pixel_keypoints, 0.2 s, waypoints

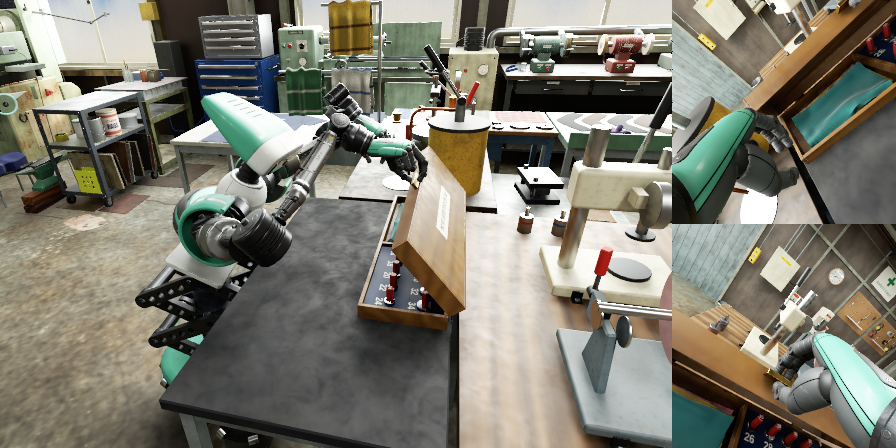R 193 -112 1035, 51 81 28, 82 -36 -45, 7, tips 16 38 122, 24 60 125, 6 60 123, -10 43 56, -22 42 51. L 123 -200 1301, 16 89 43, -91 -3 41, 28, tips 15 -25 124, 24 -68 126, 6 -68 125, -10 -40 66, -21 -39 59. Base. Camera 606, -3 -88 -47

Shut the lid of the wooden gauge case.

R548376511565442512578433509t500501500i500501500m500502501r500500501l501500501 L534344500530402501548401499t500500500i500500500m500500500r500500500l500500500 B500500500
